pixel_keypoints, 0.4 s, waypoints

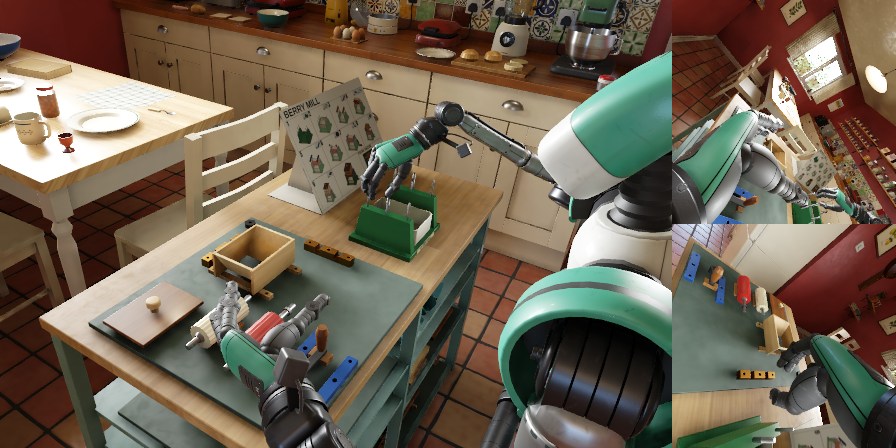R 99 -71 1159, -29 76 58, -86 6 -51, 33, tips 15 23 124, 24 71 126, 6 72 125, -10 40 66, -22 39 59. L -75 90 642, 23 -56 79, 97 7 -24, 96, tips 15 12 123, 21 -106 124, 4 -106 125, -13 -107 122, -28 -104 102. Base. Camera 738, 5 -85 -52

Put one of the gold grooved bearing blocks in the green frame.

R514444546509499550494514538t500498501i500501500m500500500r500500500l500500500 L402723500 B500500500
